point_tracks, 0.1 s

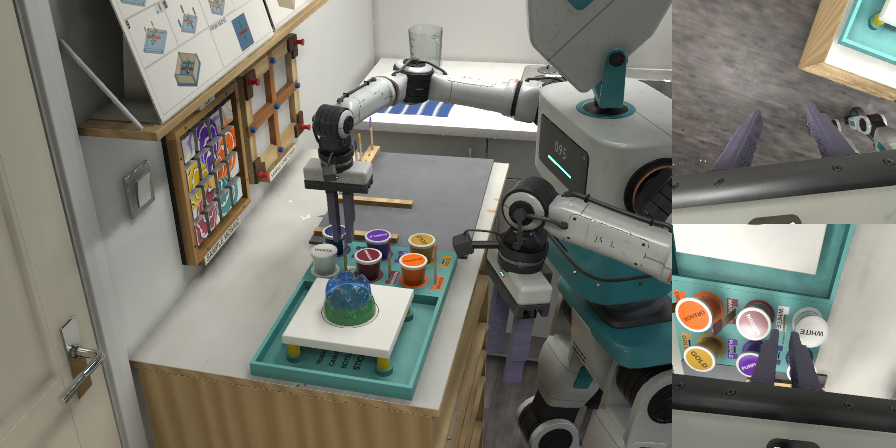R 16 23 1692, 8 84 54, -95 -9 28, 16. L 249 201 1219, -4 88 47, -17 -47 87, 64. Base. Camera 953, -6 -87 -48
0: (338.1, 183.9, 1.626)
1: (351.0, 234.8, 1.686)
2: (334.3, 233.2, 1.697)
10: (514.1, 290.1, 1.163)
11: (493.1, 341.5, 1.255)
12: (513.0, 376.0, 1.182)
base: (0.000, 0.000, 0.000)

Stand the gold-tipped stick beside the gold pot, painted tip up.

0: (337.8, 164.4, 1.624)
1: (350.8, 216.0, 1.685)
2: (334.2, 214.4, 1.695)
10: (514.3, 290.1, 1.163)
11: (493.2, 341.5, 1.255)
12: (513.1, 376.1, 1.182)
